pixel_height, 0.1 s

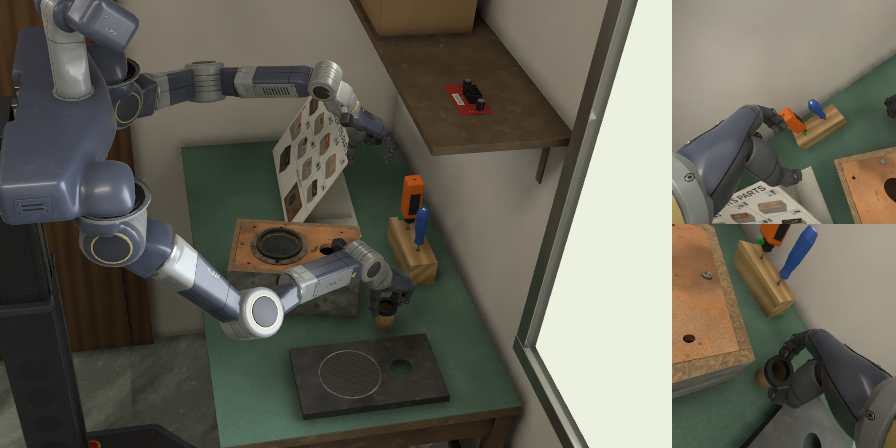R 195 1344 1402, 0 100 1, 74 0 67, 54, tips 15 12 124, 24 81 126, 6 81 126, -10 42 56, -22 42 51. L 144 1114 1647, 0 100 0, -98 0 -21, 70, tips 15 -4 124, 24 -89 125, 6 -89 125, -10 -40 66, -21 -39 60. Base. Camera 1415, 4 62 78, 100 -6 0

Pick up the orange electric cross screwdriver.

R386304072500500500507t500496500i500504500m500504500r500499506l501498505 L368159301500500500501t500500500i500501500m500500500l500500500 B500500500
